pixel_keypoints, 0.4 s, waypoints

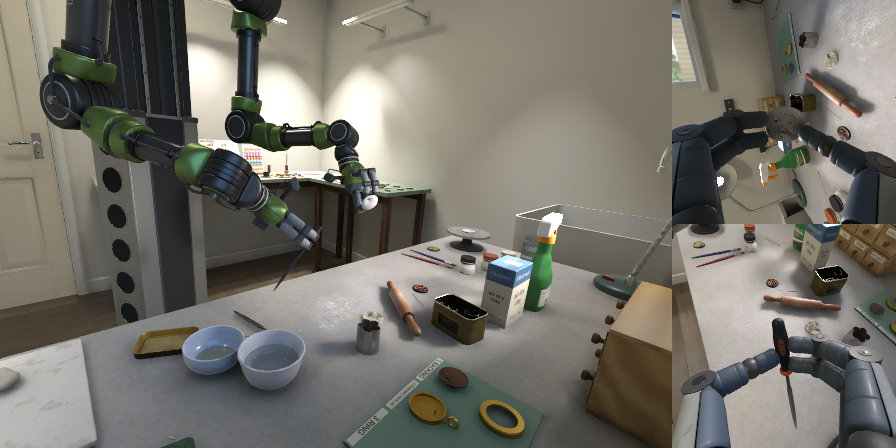R -49 40 693, 75 60 27, 26 12 -96, 6, tips 0 -12 128, 12 11 130, -12 11 130. L 86 -55 780, 32 64 -70, -10 76 64, 29, tips 0 23 128, 12 -23 131, -12 -23 130. Base. Camera 360, 5 -97 -25

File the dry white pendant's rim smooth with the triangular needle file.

R458476466502525467500533480t500508496i500491495m500493496 L516428500531474494534458506t500489495i500510496m500510496 B500500500
